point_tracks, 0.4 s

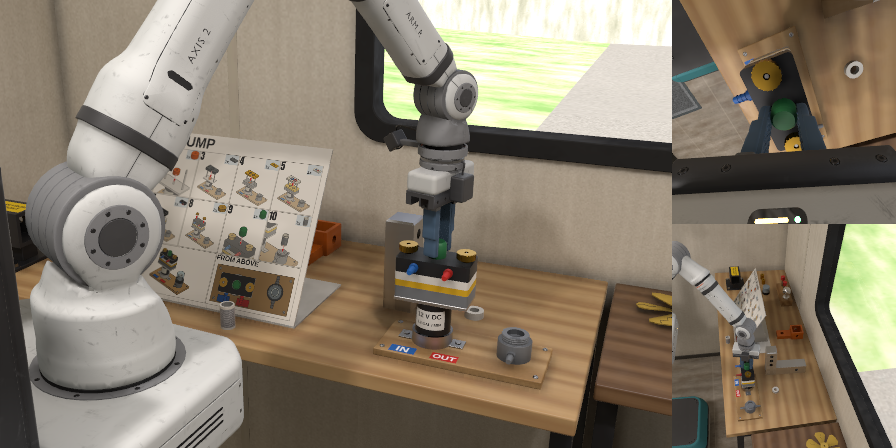R 150 31 1127, -1 94 34, 62 -26 74, 26. Base. Camera 566, 1 -94 -33
0: (440.8, 165.3, 1.087)
1: (428.3, 248.4, 1.110)
2: (444.7, 239.7, 1.144)
base: (0.000, 0.000, 0.000)

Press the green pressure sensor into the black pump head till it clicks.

0: (441.2, 169.4, 1.089)
1: (430.2, 251.4, 1.116)
2: (443.0, 244.5, 1.143)
